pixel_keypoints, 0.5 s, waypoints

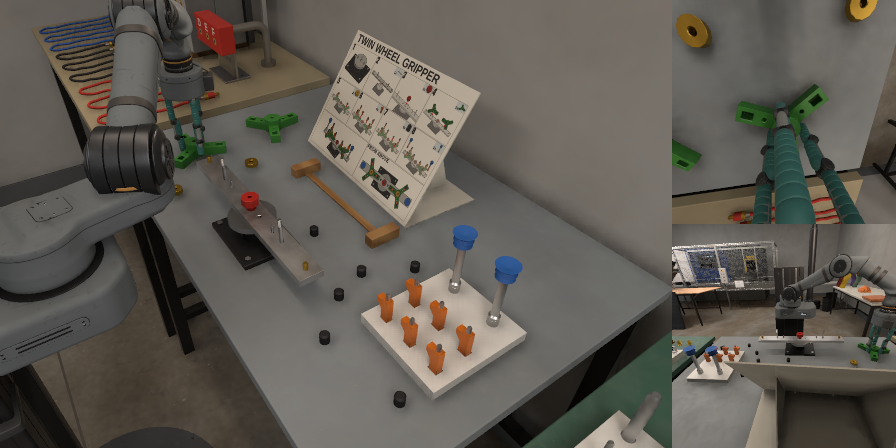R -355 -200 1285, 0 78 63, -34 59 -73, 43. Base. Camera 1523, 0 -78 -63

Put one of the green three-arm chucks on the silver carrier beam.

R347267439362332440351346446
